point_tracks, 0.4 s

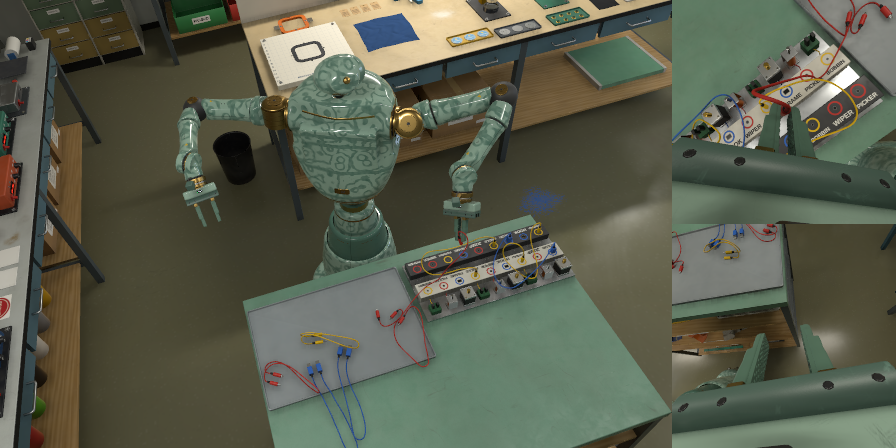R -427 -11 1885, 34 93 11, -92 36 -17, 40. L 412 44 1813, 2 98 22, -78 -12 62, 10. Base. Camera 1640, -9 -64 -77
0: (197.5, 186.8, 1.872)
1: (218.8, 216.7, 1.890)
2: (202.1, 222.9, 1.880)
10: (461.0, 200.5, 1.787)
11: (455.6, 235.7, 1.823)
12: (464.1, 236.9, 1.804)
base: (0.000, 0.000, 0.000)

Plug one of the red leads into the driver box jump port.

0: (197.6, 186.9, 1.872)
1: (218.8, 216.7, 1.890)
2: (202.1, 222.9, 1.880)
10: (479.2, 200.1, 1.852)
11: (475.0, 234.1, 1.886)
12: (481.0, 234.2, 1.883)
